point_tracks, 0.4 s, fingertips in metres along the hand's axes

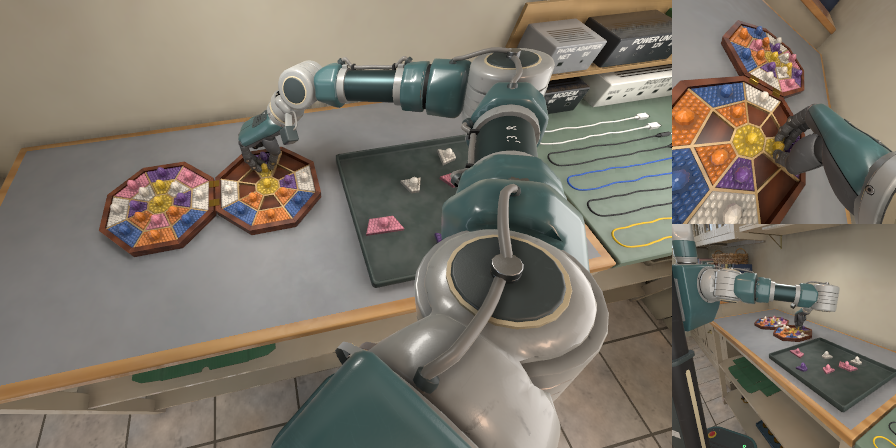R -167 -137 693, -2 52 85, -100 -3 -1, 7, tips 16 33 124, 24 58 125, 6 53 125, -10 43 56, -22 42 51. Base. Head -46 57. Camera 1344, 0 -54 -84
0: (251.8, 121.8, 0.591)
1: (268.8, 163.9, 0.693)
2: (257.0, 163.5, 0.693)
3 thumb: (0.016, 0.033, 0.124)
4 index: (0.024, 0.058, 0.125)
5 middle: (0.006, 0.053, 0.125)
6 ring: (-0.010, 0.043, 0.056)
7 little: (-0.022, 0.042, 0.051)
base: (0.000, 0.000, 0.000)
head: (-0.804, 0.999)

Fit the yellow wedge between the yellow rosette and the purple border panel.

0: (251.8, 121.6, 0.591)
1: (269.2, 163.6, 0.693)
2: (256.6, 163.3, 0.693)
3 thumb: (0.016, 0.032, 0.124)
4 index: (0.024, 0.059, 0.125)
5 middle: (0.006, 0.054, 0.125)
6 ring: (-0.010, 0.043, 0.055)
7 little: (-0.021, 0.042, 0.051)
head: (-0.803, 0.998)
